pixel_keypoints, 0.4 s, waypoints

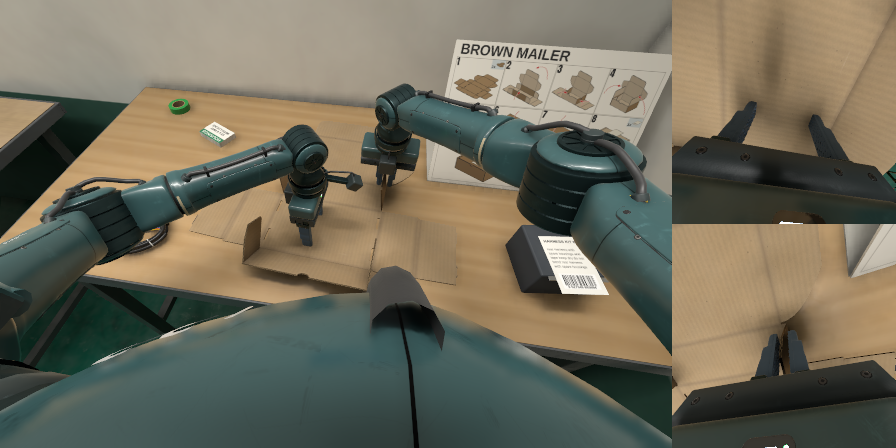R 113 -102 709, 4 46 89, 98 17 -13, 13. L -50 2 666, 0 59 81, -23 79 -57, 74. Base. Head 9 54. Camera 554, 0 -59 -81

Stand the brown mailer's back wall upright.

R554380504541432503553434504 L472454526469537517482484523 B500500500
